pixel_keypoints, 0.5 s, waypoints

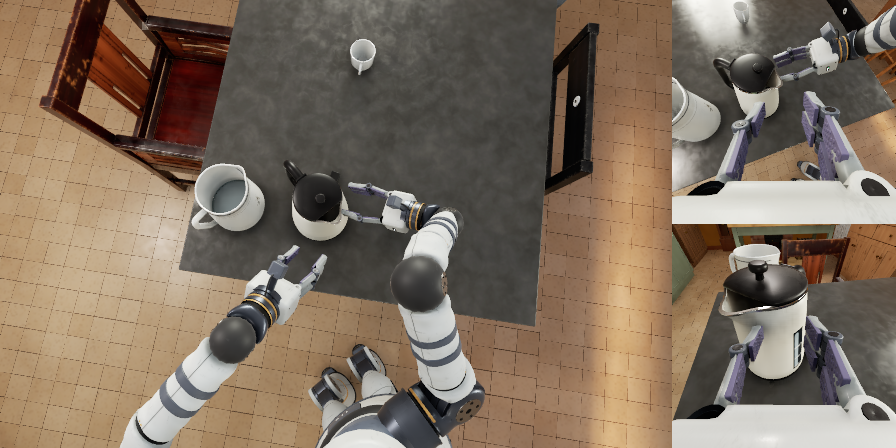R 43 -55 973, -87 -23 45, 33 -93 17, 53. L -61 73 791, 42 -45 79, 87 44 -21, 48. Camera 1878, 0 -18 -98

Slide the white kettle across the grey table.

R559510496502517486529443496 L436607500
